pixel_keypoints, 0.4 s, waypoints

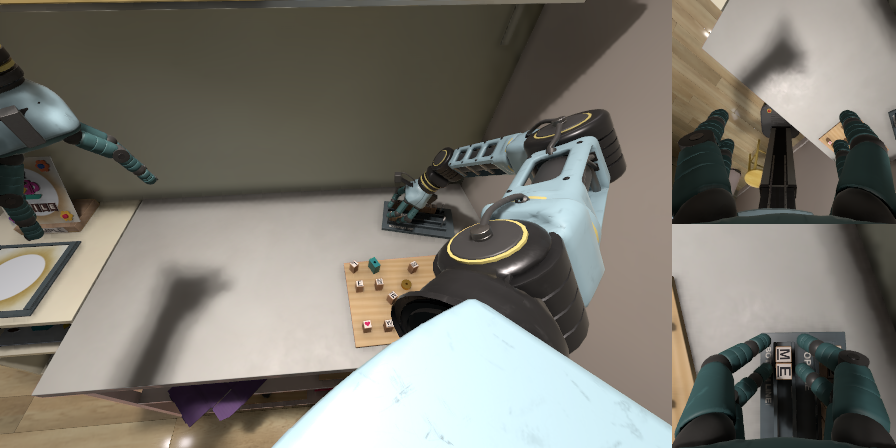R 185 -37 827, -46 51 73, 19 -75 64, 26, tips 19 -21 131, 19 21 131, -19 21 131, -19 -21 131. L -320 -40 344, 0 65 76, 68 -56 48, 112, tips 19 66 131, 19 -66 131, -19 -66 131, -19 66 131. Base. Camera 1460, 0 -65 -76

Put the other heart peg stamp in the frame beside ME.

R587436474560483472558469466t500500500i500500500m500500500r500500500 L167315500306419500192495500 B500500500
